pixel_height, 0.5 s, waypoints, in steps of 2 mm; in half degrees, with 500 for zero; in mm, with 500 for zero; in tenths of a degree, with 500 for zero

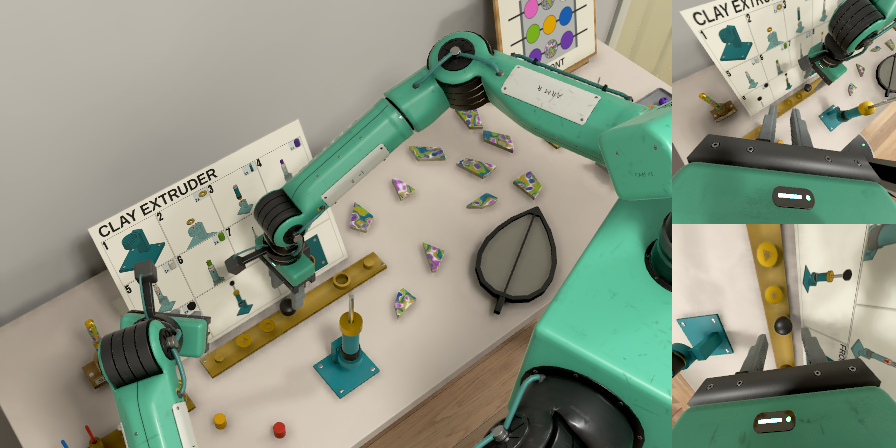R -90 1193 814, -1 100 0, -65 0 76, 50. L -222 987 626, 9 71 70, 99 -1 -11, 20. Base. Camera 2044, 0 78 63, 100 0 0

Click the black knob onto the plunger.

R287305403501500500500 L184317529500500500500 B500500500
